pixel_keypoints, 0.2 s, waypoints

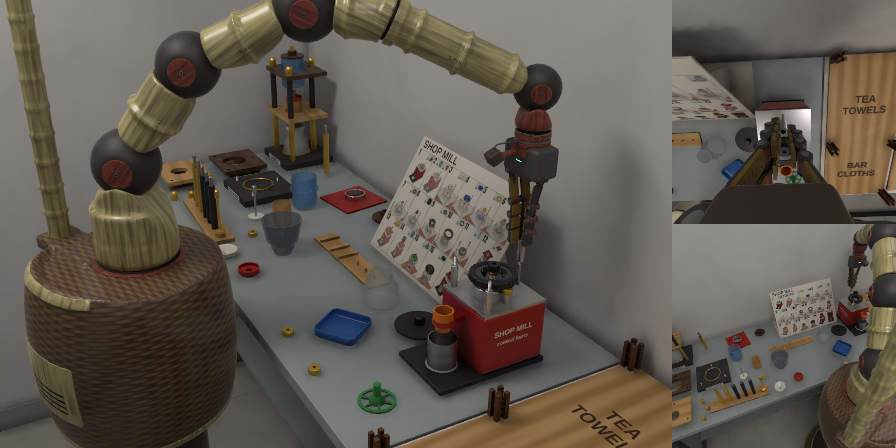R 349 18 1475, 1 90 43, 44 38 -81, 11. Camera 907, -2 -90 -43

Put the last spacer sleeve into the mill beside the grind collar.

R690435505680519503688528506
